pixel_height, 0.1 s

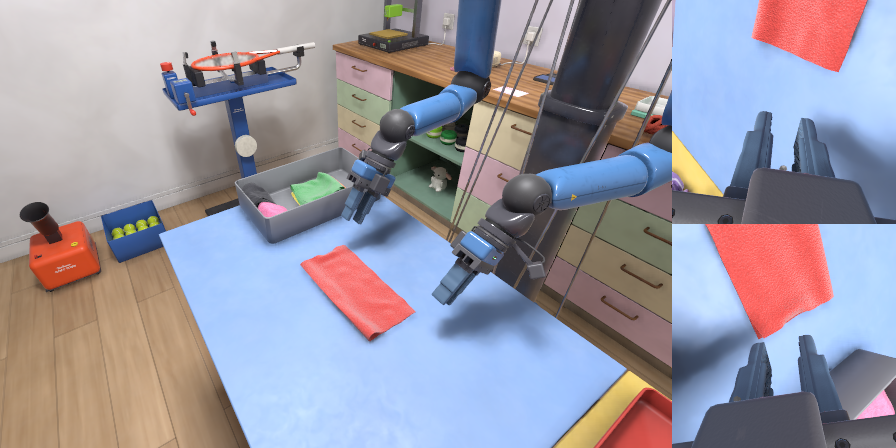R 24 516 690, -45 82 -36, -78 -55 -30, 25. L 183 522 449, -59 74 -33, 56 66 50, 21. Base. Camera 607, -2 62 79, 100 3 0

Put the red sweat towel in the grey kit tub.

R352215092499504498504 L445294087502500501500 B500500500
